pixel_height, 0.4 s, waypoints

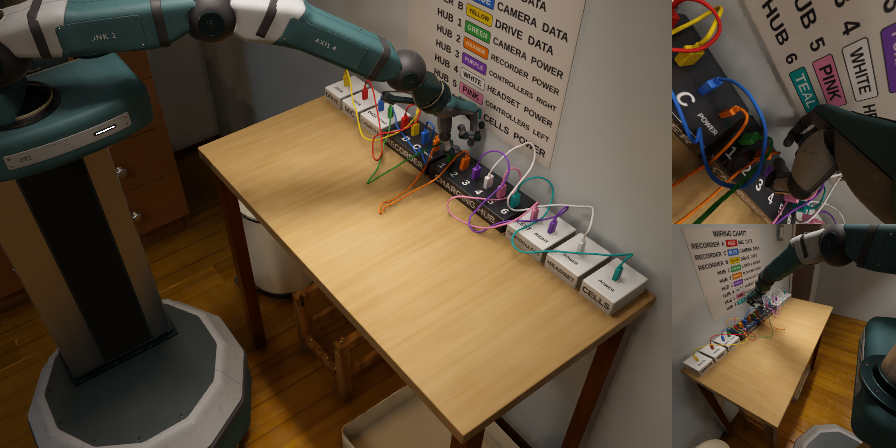R 221 813 1071, 21 93 -29, 81 0 58, 10, tips 18 28 106, 17 66 108, 5 40 64. Base. Camera 897, -3 68 73, 100 5 0

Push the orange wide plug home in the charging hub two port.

R465162055500500500499t500499500i500501500m500500500 B500500500
